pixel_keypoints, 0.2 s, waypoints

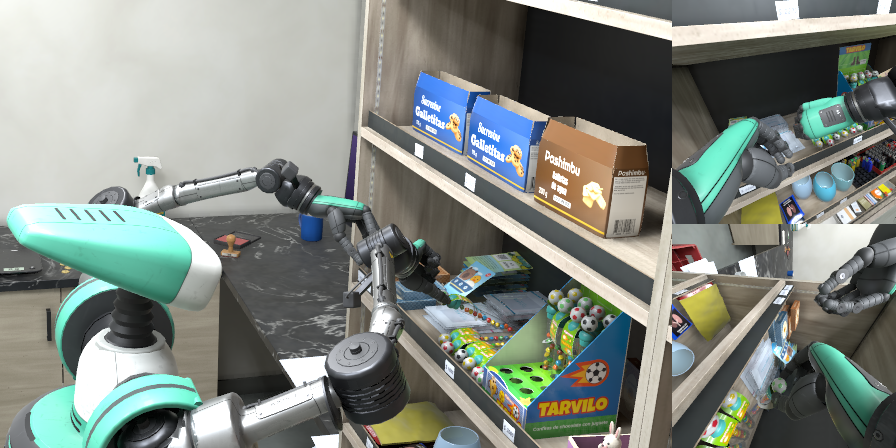R 181 122 1854, 74 55 39, -26 -30 92, 11, tips 15 28 124, 15 65 125, 6 44 72, -10 40 65, -21 39 58. L 51 57 1895, 33 93 -19, -94 31 -13, 5, tips 15 -37 125, 21 -57 125, 4 -57 125, -13 -57 122, -28 -60 109. Base. Camera 745, 5 -95 -30

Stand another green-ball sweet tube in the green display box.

R554538498616569496611561494t500501500i500499500m500500501l500500500 L505454500520551500535543501t500500500i500500500m500500500r500500500l500500500 B500500500
